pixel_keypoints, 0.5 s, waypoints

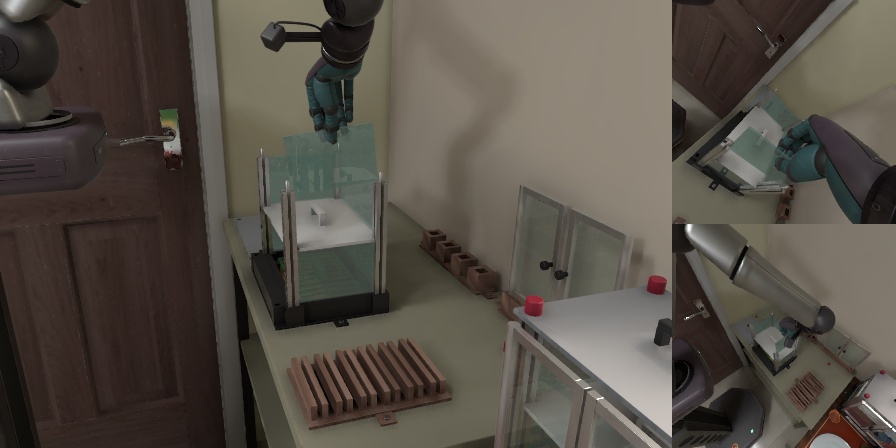R -9 -139 889, 12 88 45, -36 -39 85, 0, tips 15 41 124, 22 57 126, 4 56 126, -13 56 122, -28 69 110. Base. Camera 506, -1 -94 -35

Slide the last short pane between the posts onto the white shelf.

R495255509499374508496370503t501505498i500498499m500498499r500500499l500500500 B501500500
